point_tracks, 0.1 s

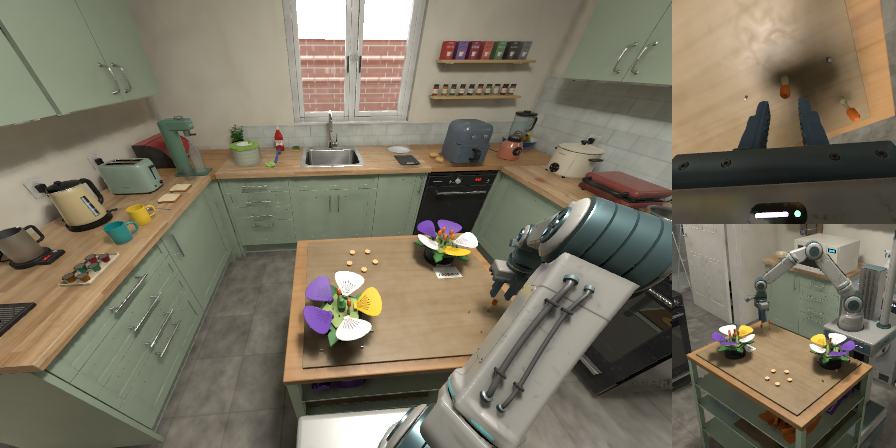R 521 222 709, 0 81 59, 96 16 -22, 30. Base. Camera 707, 0 -81 -59
0: (517.9, 267.0, 0.638)
1: (490.9, 291.5, 0.715)
2: (508.6, 295.1, 0.703)
base: (0.000, 0.000, 0.000)

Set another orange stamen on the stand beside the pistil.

0: (518.1, 267.3, 0.638)
1: (491.2, 291.4, 0.715)
2: (509.0, 295.2, 0.703)
